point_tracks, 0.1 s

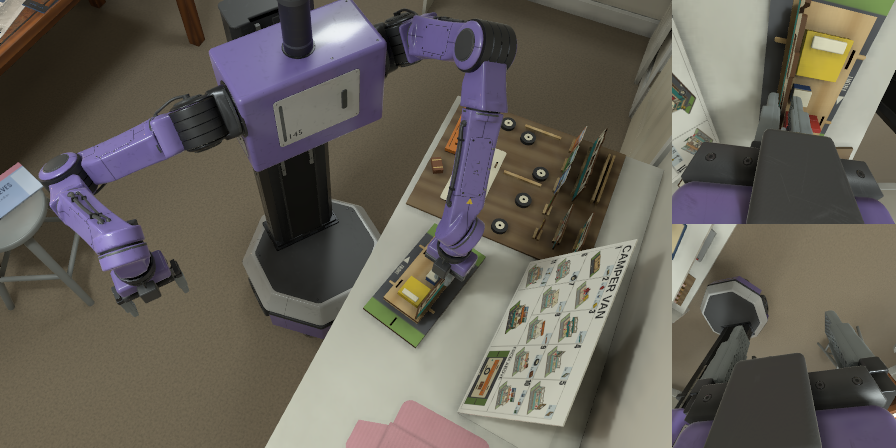R -349 142 1157, 3 49 87, -88 42 -21, 94. L 241 114 1304, 2 49 87, -77 -54 33, 15. Base. Camera 1298, -3 -49 -87
0: (137.8, 269.6, 1.053)
1: (184.5, 282.7, 1.169)
2: (129.5, 308.4, 1.145)
10: (451.8, 250.0, 1.200)
11: (437.2, 270.2, 1.310)
12: (450.2, 279.2, 1.299)
base: (0.000, 0.000, 0.000)

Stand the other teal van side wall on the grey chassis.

0: (137.8, 269.3, 1.053)
1: (184.5, 282.5, 1.169)
2: (129.5, 308.1, 1.145)
10: (452.1, 248.9, 1.196)
11: (437.4, 269.3, 1.306)
12: (450.5, 278.3, 1.294)
